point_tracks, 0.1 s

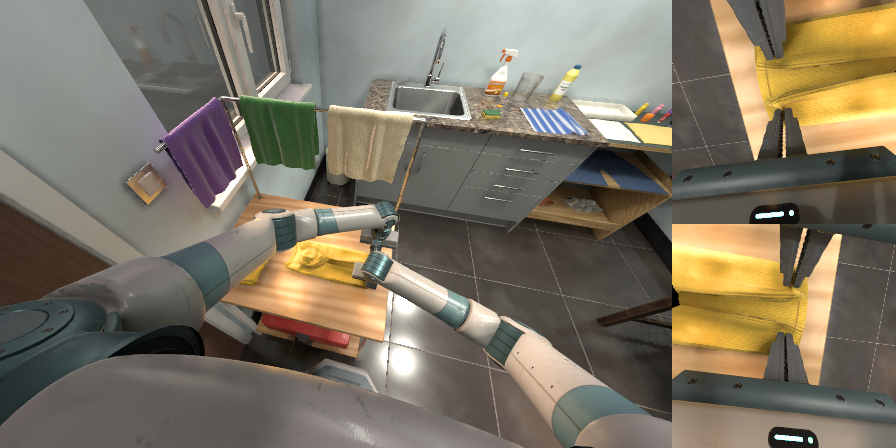R 128 215 845, 6 38 92, 97 19 -15, 2. L 152 137 907, 0 64 77, -97 -18 15, 6. Base. Head 14 52. Camera 1618, 0 -61 -79
0: (371.7, 274.6, 0.734)
1: (366.0, 279.2, 0.846)
2: (371.8, 280.6, 0.843)
10: (377.0, 239.7, 0.815)
11: (369.5, 256.2, 0.909)
12: (375.8, 257.5, 0.905)
base: (0.000, 0.000, 0.000)
head: (0.246, 0.907)

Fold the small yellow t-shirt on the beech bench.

0: (371.6, 273.9, 0.732)
1: (366.2, 278.7, 0.844)
2: (371.5, 279.9, 0.841)
10: (376.7, 239.1, 0.814)
11: (369.0, 255.7, 0.908)
12: (375.5, 257.1, 0.904)
head: (0.249, 0.907)
